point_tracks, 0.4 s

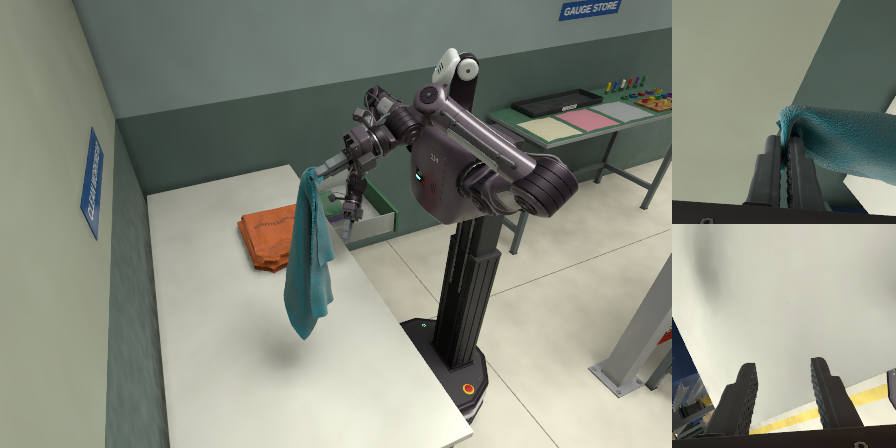R 38 49 1559, -19 97 -16, 21 20 96, 40. L -31 -110 901, -87 50 -5, 21 45 87, 5. Base. Camera 1921, -3 -80 -60
0: (351.0, 205.3, 1.578)
1: (343.5, 234.7, 1.530)
2: (346.6, 237.4, 1.587)
10: (368.3, 145.3, 0.908)
11: (321.9, 175.4, 0.912)
12: (319.2, 169.1, 0.891)
base: (0.000, 0.000, 0.000)

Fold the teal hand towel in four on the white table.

0: (350.8, 205.3, 1.579)
1: (343.4, 234.7, 1.531)
2: (346.4, 237.4, 1.587)
10: (367.7, 145.3, 0.908)
11: (321.2, 175.2, 0.912)
12: (318.7, 169.3, 0.892)
base: (-0.014, 0.016, 0.066)
